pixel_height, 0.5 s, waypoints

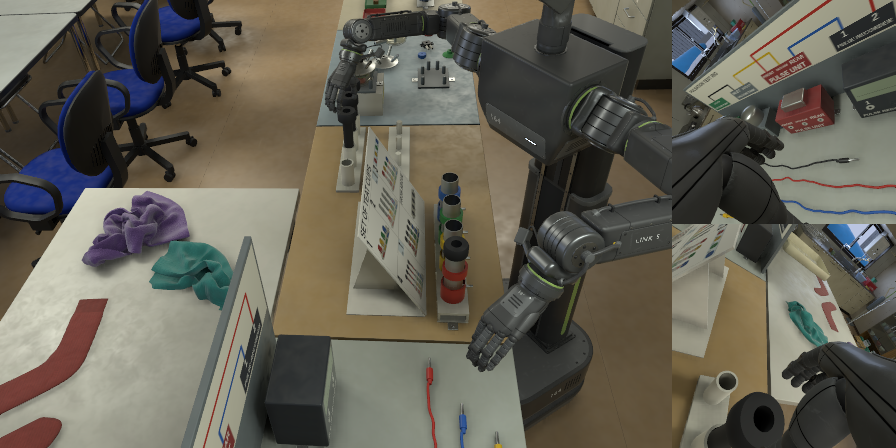R -39 906 1508, 1 100 -1, -58 0 -82, 74, tips 12 -4 104, 17 83 105, 3 83 105, -11 83 102, -24 83 88. L 195 784 564, 0 100 0, 87 0 50, 81, tips 13 10 103, 18 -89 104, 3 -90 105, -11 -90 102, -24 -88 86. Base. Camera 1140, -5 67 74, 100 8 0

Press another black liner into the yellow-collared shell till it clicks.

R345102234501500501500t500499500m500500500r500500500l500500500 L497341356500500500500 B500500500
